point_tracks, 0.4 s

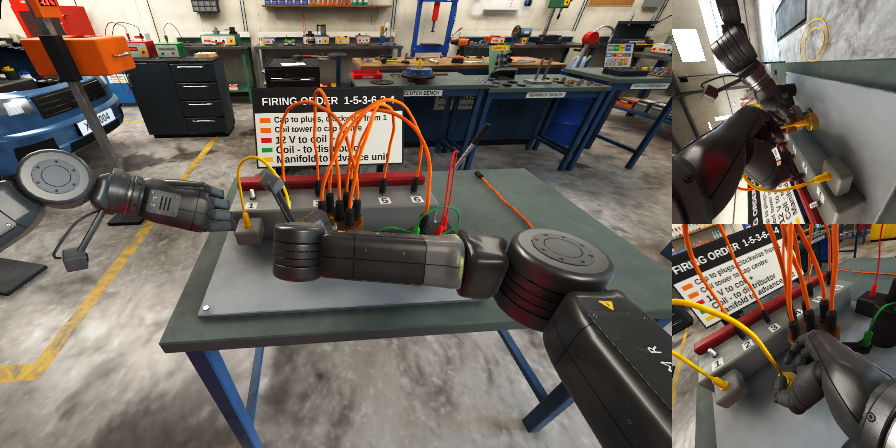R -90 14 594, -56 17 81, 72 -38 58, 9, tips 18 29 107, 18 64 108, 6 43 74, -10 41 64, -22 39 58. L -214 -5 524, 24 8 97, -95 -19 25, 7, tips 18 -31 106, 18 -63 108, 6 -43 74, -10 -40 66, -22 -39 60. Base. Head 0 30. Camera 499, 0 -80 -60
0: (322.1, 219.7, 0.497)
1: (286.5, 232.6, 0.585)
2: (297.7, 227.1, 0.602)
3: (0.018, 0.029, 0.107)
4: (0.018, 0.064, 0.108)
5: (0.006, 0.043, 0.074)
6: (-0.010, 0.041, 0.064)
7: (-0.022, 0.039, 0.058)
10: (168.2, 212.6, 0.408)
11: (214.5, 218.7, 0.528)
12: (226.8, 221.4, 0.521)
13: (0.018, -0.031, 0.106)
14: (0.018, -0.063, 0.108)
15: (0.006, -0.043, 0.074)
16: (-0.010, -0.040, 0.066)
17: (-0.022, -0.039, 0.060)
base: (0.000, 0.000, 0.000)
head: (-0.002, 0.523)

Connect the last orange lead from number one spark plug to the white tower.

0: (352.3, 193.1, 0.424)
1: (307.3, 216.3, 0.511)
2: (318.1, 210.1, 0.528)
3: (0.018, 0.030, 0.106)
4: (0.018, 0.063, 0.107)
5: (0.006, 0.044, 0.073)
6: (-0.010, 0.040, 0.066)
7: (-0.022, 0.040, 0.059)
10: (158.6, 205.4, 0.361)
11: (209.0, 230.1, 0.476)
12: (222.1, 233.9, 0.468)
15: (0.006, -0.044, 0.074)
16: (-0.010, -0.040, 0.065)
17: (-0.021, -0.039, 0.060)
head: (-0.004, 0.525)
